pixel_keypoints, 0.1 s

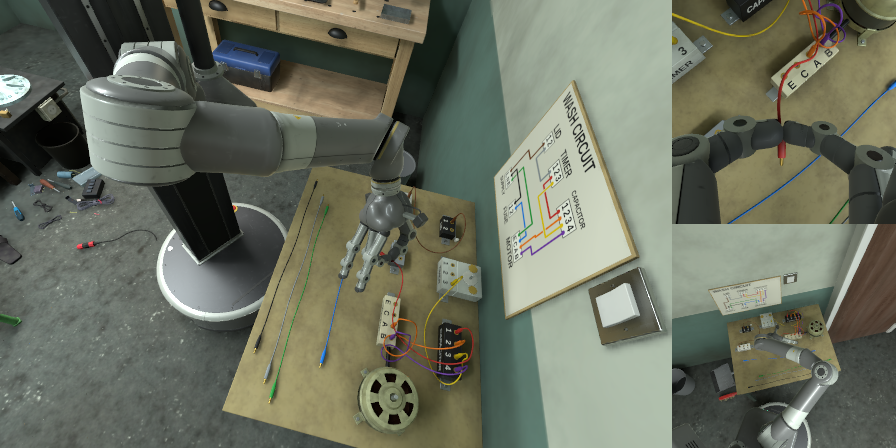R 125 84 716, 12 88 47, -83 35 -44, 0, tips 0 -13 157, 30 109 168, 0 7 160, -30 110 168. Base. Camera 760, 11 -53 -84

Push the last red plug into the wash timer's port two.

R565478514575548492569553492t500502499i500502499m500496498r500503498
